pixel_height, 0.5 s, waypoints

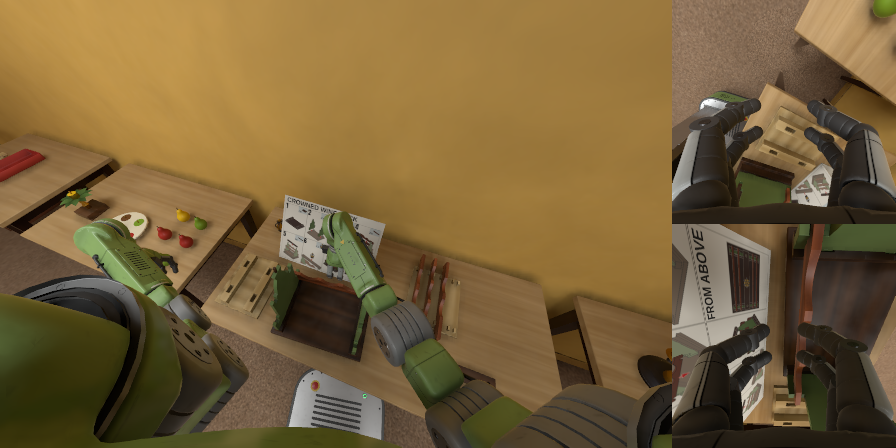R 8 758 379, 0 100 -3, -23 -3 -97, 30, tips 18 -23 147, 18 23 147, -18 23 147, -18 -23 146. L -562 700 310, 0 100 0, -15 0 99, 51, tips 18 33 147, 18 -34 147, -18 -34 147, -18 34 147. Base. Camera 915, 0 79 62, 100 0 0

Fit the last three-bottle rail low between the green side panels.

R364266173501459500493t500505499i500493499m500494499r500506499 L165279215500500500501t500500500i500499500m500499500r500501500 B500500500
